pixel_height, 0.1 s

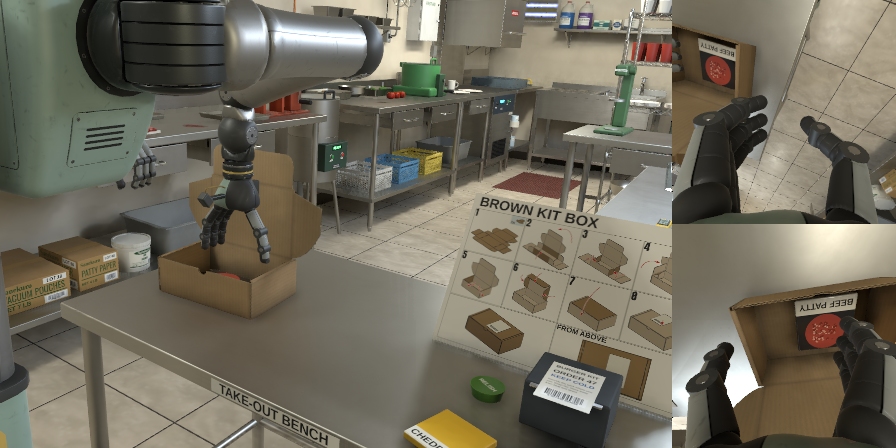R -181 419 1162, 0 100 1, -83 -1 55, 122, tips 0 -70 145, 23 69 146, 0 69 146, -23 69 147. L -450 331 1332, 19 98 -8, -92 21 34, 38, tips 0 29 145, 23 -27 146, 0 -27 147, -23 -27 147. Base. Camera 546, 1 30 96, 100 -5 0

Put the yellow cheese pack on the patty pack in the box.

R255256127499504500501t500500500i500500500m500500500r500500500 L130180215500500500499t500499499i500500500m500500499r500500500 B500500500
